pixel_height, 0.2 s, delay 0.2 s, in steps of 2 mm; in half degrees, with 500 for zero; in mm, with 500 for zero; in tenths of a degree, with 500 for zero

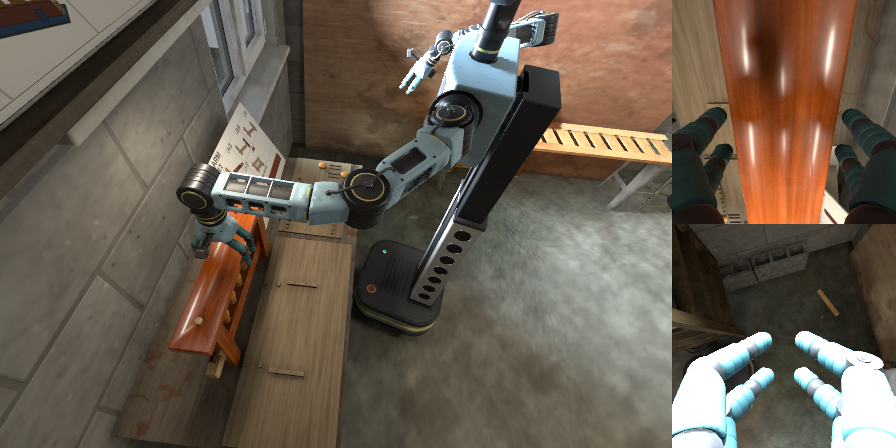R 340 721 1295, -41 90 16, 37 0 93, 19, tips 18 -18 131, 19 18 131, -19 17 131, -19 -17 131. L -229 666 412, 0 100 -1, -99 0 12, 98, tips 18 57 131, 19 -57 131, -19 -56 131, -19 57 132. Base. Camera 1742, 4 80 60, 100 -5 0

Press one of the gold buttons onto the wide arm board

R406085511t500500500i500500500m500500500r500499500 L223245550500500500499t500499500i500500500m500500500r500501500 B500500500
